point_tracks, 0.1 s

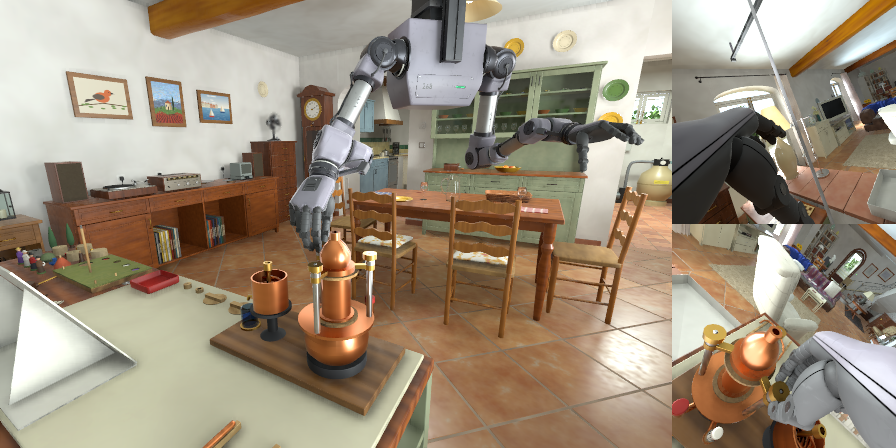R -34 39 678, 1 97 25, -38 23 -89, 23, tips 15 27 125, 22 66 125, 5 64 125, -11 40 66, -27 38 60. L 699 -183 850, -9 86 -51, -30 46 84, 96, tips 15 12 123, 26 -105 124, 5 -106 125, -16 -106 122, -40 -102 103. Base. Camera 467, -1 -97 -25
0: (316.9, 184.1, 0.648)
1: (322.7, 239.0, 0.697)
2: (314.0, 244.8, 0.659)
3: (0.015, 0.027, 0.125)
4: (0.022, 0.066, 0.125)
5: (0.005, 0.064, 0.125)
6: (-0.011, 0.040, 0.066)
7: (-0.027, 0.038, 0.060)
10: (589.2, 120.6, 0.911)
11: (582.6, 166.3, 0.899)
12: (626.7, 137.7, 0.802)
13: (0.015, 0.012, 0.123)
14: (0.026, -0.105, 0.124)
15: (0.005, -0.106, 0.125)
16: (-0.016, -0.106, 0.122)
17: (-0.040, -0.102, 0.103)
base: (0.000, 0.000, 0.000)

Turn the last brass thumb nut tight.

0: (317.4, 184.3, 0.646)
1: (326.8, 240.2, 0.688)
2: (311.1, 244.3, 0.663)
3: (0.015, 0.028, 0.124)
5: (0.005, 0.060, 0.125)
6: (-0.012, 0.040, 0.066)
10: (589.8, 120.3, 0.910)
11: (583.4, 166.1, 0.898)
12: (627.5, 137.3, 0.801)
